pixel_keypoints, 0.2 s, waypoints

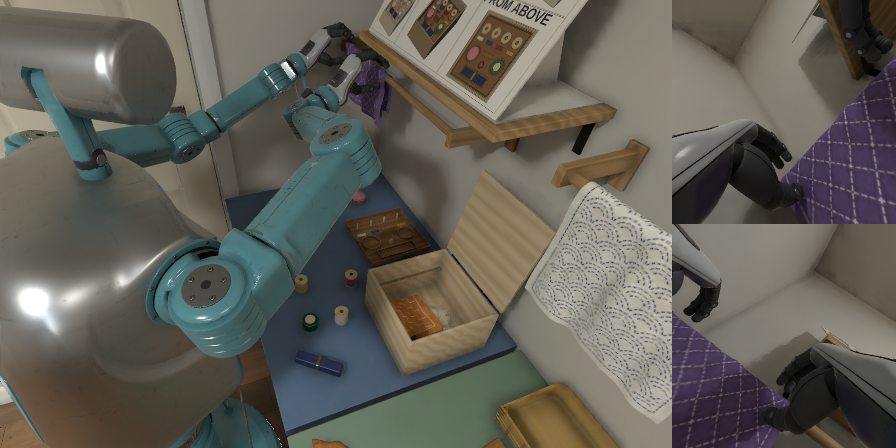R 99 -350 937, 81 -15 57, 23 -81 -54, 33, tips 15 23 124, 21 71 125, 4 71 125. L 32 -469 1070, 81 -14 57, -23 81 54, 33, tips 15 -23 124, 21 -71 125, 4 -71 125. Base. Camera 807, 2 -75 -67

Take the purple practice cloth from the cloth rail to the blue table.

R503272504541291501546261505t500500500i500500500m500500500 L475231504511256506515220502t500500500i500500500m500500500 B500500500
